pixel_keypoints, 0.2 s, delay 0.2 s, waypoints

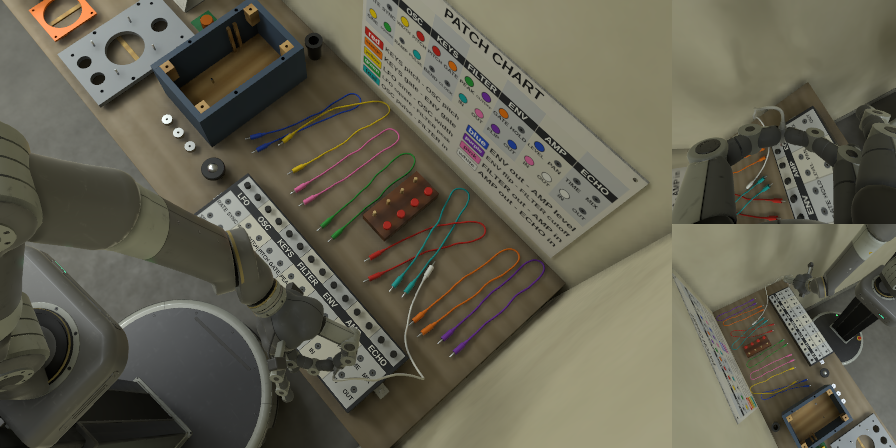R -1 242 964, 56 68 48, -82 35 46, 3, tips 0 -16 158, 30 101 173, 0 11 161, -30 102 173. Base. Camera 1184, -2 -32 -95

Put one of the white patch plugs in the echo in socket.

R458638566503708538495716530t500516489i500499501m500476483r500497501 B500500501
